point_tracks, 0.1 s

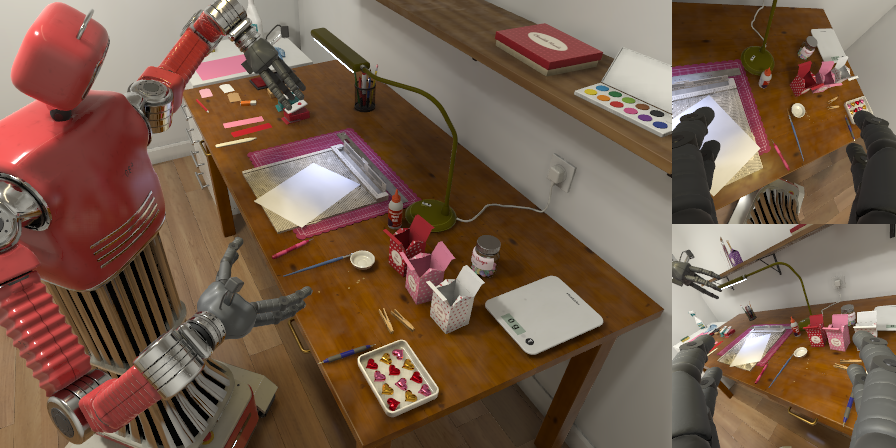R -117 87 902, 48 -45 76, 81 55 -18, 126, tips 18 -74 147, 18 74 147, -18 74 147, -18 -74 147. L -99 -309 1261, 64 71 31, 3 38 -93, 126, tips 18 74 147, 18 -74 147, -18 -74 147, -18 74 147. Camera 1712, -2 -77 -64
0: (222.3, 314.1, 0.811)
1: (233.9, 249.8, 0.915)
2: (300.8, 298.4, 0.889)
3: (0.018, -0.074, 0.147)
4: (0.018, 0.074, 0.147)
5: (-0.018, 0.074, 0.147)
6: (-0.018, -0.074, 0.147)
10: (259.7, 54.0, 1.224)
11: (292.2, 99.0, 1.193)
12: (294.9, 90.0, 1.329)
13: (0.018, 0.074, 0.147)
14: (0.018, -0.074, 0.147)
15: (-0.018, -0.074, 0.147)
16: (-0.018, 0.074, 0.147)

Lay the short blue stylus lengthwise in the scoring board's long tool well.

0: (222.7, 314.4, 0.811)
1: (234.2, 250.0, 0.915)
2: (301.2, 298.6, 0.889)
10: (259.9, 54.2, 1.224)
11: (292.5, 99.2, 1.193)
12: (295.1, 90.1, 1.329)
